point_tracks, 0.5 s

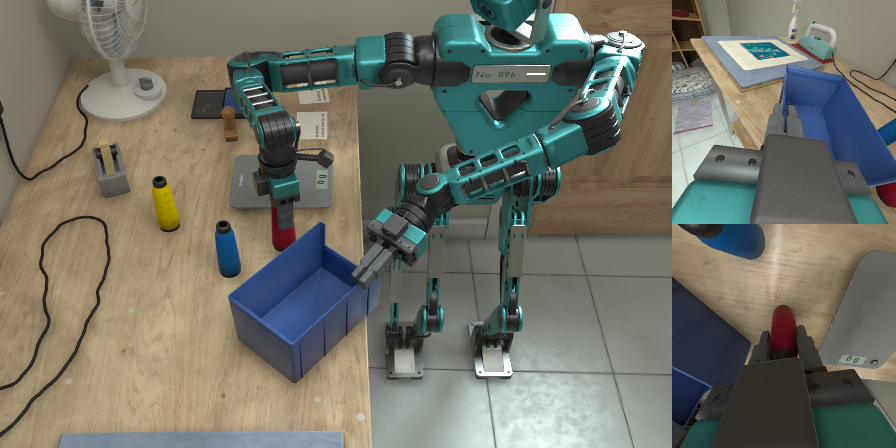R -104 -17 1392, 0 69 72, -35 -67 65, 36. L 45 91 1224, -64 69 -33, -75 -47 46, 7. Camera 1075, 0 -69 -72
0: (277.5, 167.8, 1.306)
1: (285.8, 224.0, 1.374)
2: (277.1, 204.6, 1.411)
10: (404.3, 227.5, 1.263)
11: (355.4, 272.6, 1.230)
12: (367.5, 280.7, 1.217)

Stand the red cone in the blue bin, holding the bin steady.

0: (276.3, 152.4, 1.280)
1: (284.0, 208.8, 1.351)
2: (276.6, 192.8, 1.381)
10: (404.3, 227.5, 1.263)
11: (356.9, 273.6, 1.228)
12: (366.0, 279.6, 1.219)
